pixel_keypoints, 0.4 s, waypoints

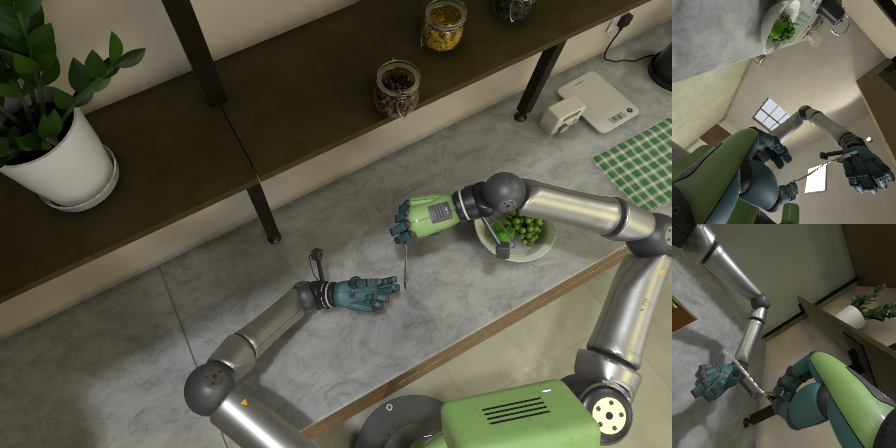R 132 22 952, -45 24 86, -85 18 -49, 0, tips 16 36 124, 23 52 125, 6 48 125, -10 43 56, -22 42 51. L 105 127 1003, 45 -24 -86, -89 -13 -43, 26, tips 15 -26 125, 23 -67 126, 6 -67 125, -10 -40 66, -21 -39 60. Camera 2173, -5 -43 -90

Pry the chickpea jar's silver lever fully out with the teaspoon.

R599493500567512502558516499t500510497i499496499m499493496r500500500l500500500 L533587451559585446574584447t500500500i500500500m499500500r500500500l500500500
